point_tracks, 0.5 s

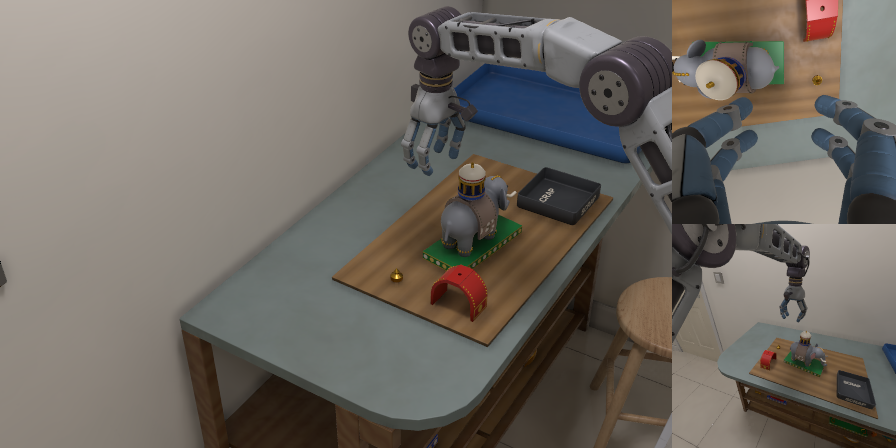R 185 -128 1672, 4 81 58, -69 44 -57, 58, tips 18 -37 147, 18 37 147, -18 36 147, -18 -36 147. Base. Camera 1131, -5 -82 -58
0: (434.3, 99.3, 1.602)
1: (445.3, 147.8, 1.694)
2: (419.4, 164.1, 1.649)
3: (0.018, -0.037, 0.147)
4: (0.018, 0.037, 0.147)
5: (-0.018, 0.036, 0.147)
6: (-0.018, -0.036, 0.147)
base: (0.000, 0.000, 0.000)

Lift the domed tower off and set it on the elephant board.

0: (474.5, 97.4, 1.648)
1: (486.6, 146.1, 1.735)
2: (456.3, 159.1, 1.700)
4: (0.018, 0.038, 0.147)
